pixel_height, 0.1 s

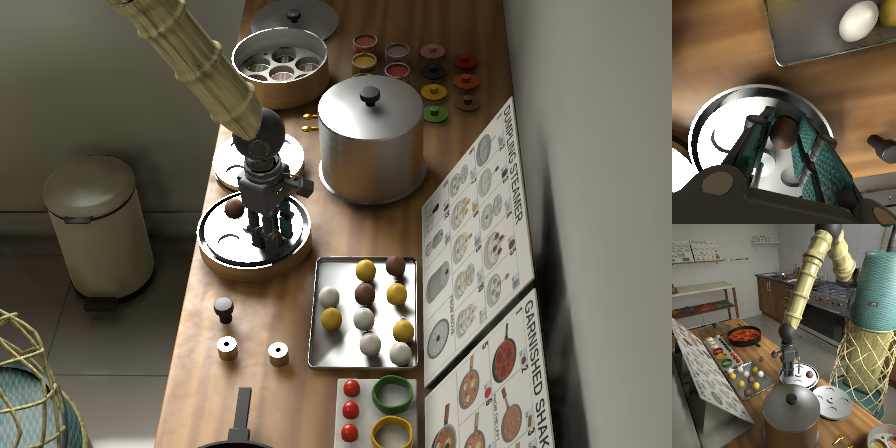R -178 1285 1304, 0 100 1, -52 0 -85, 33. Camera 1348, -3 70 72, 100 5 0

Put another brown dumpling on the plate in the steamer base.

R271233062500500500510
